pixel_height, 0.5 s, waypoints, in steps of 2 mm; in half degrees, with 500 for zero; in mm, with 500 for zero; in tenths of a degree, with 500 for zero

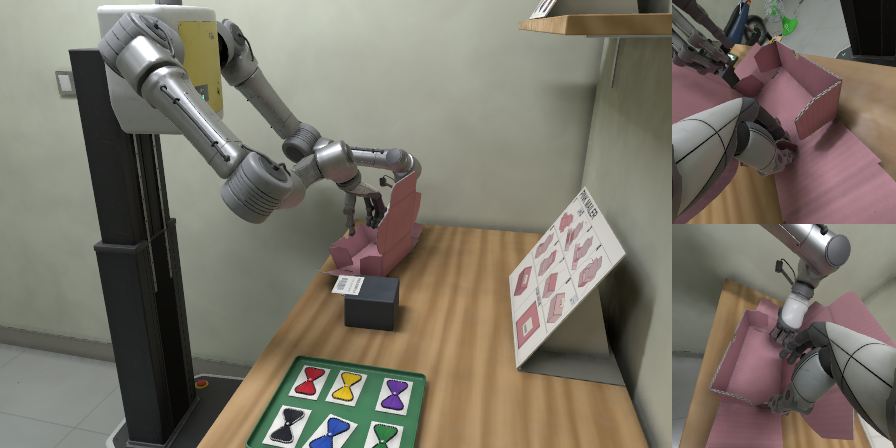R 63 498 1326, 0 100 0, 70 0 71, 63, tips 12 12 134, 25 92 136, 7 90 135, -11 87 131. L 176 612 1475, 17 98 2, 50 -11 86, 0, tips 17 -43 133, 23 -56 133, 6 -57 132, -11 -55 130. Base. Camera 1430, 0 35 94, 100 1 0

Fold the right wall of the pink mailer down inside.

R361225466500500500541t497478499i500521499m500523500r500456441 L395248401500500500500t503472487i498513495m499504498r500503499 B500500500
